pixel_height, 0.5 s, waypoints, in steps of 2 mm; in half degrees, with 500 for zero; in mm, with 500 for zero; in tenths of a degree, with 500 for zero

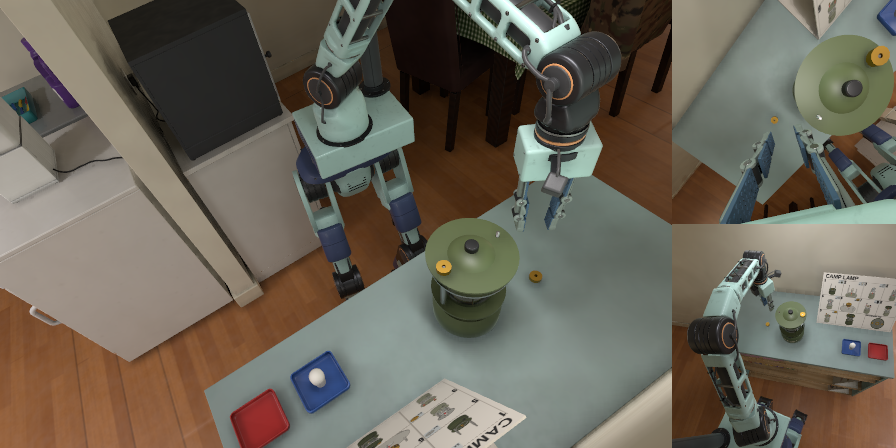R 227 603 441, 0 100 -1, -100 0 7, 37. Base. Camera 1706, -16 77 62, 98 20 0

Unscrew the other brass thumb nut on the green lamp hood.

R489224575501620499500 B500500500
